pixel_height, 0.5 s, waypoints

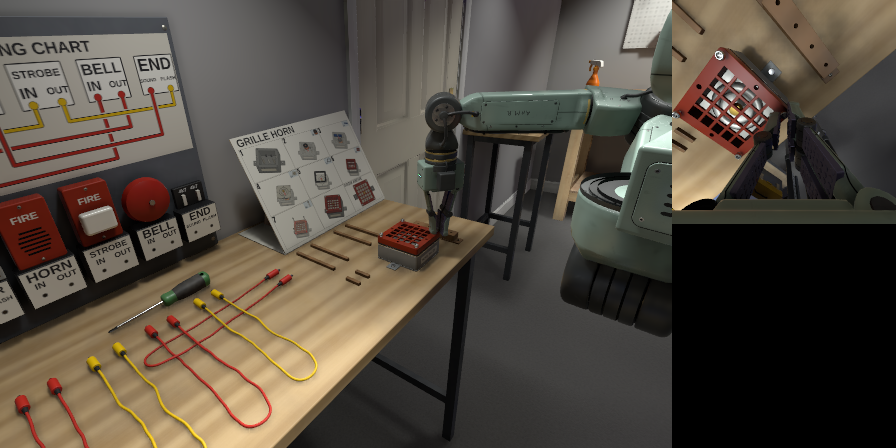R 204 375 739, 2 100 -1, 100 -2 7, 8. Base. Camera 449, -3 44 90, 100 6 0

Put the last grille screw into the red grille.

R434224074500624500492 B500500500
